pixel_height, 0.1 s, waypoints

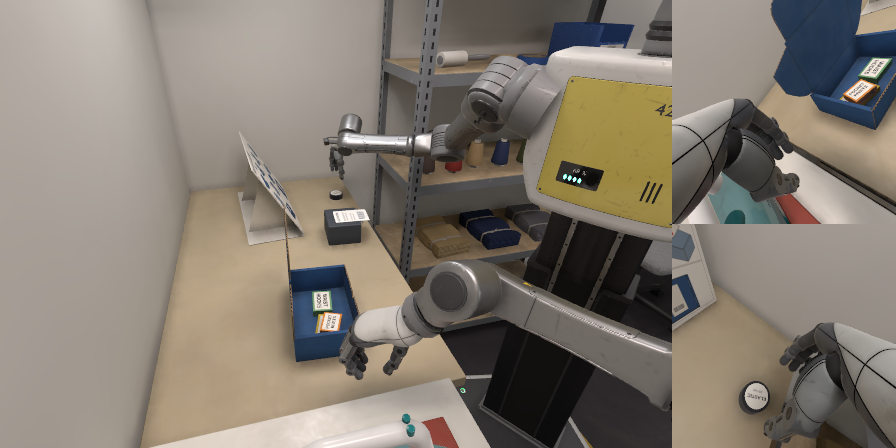R 2 580 1374, 0 100 -1, -27 1 96, 72, tips 11 6 134, 25 95 135, 7 95 136, -11 96 132. L 65 529 421, 0 100 1, 96 0 -27, 27, tips 15 -29 134, 24 -72 136, 7 -73 135, -12 -73 131. Base. Camera 700, 0 51 86, 100 0 0

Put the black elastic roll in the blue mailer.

R336180070501504500501t501500500i500500500m500500500 L374363171500498501501t500500500i500501499m500500500r500500500 B500500500
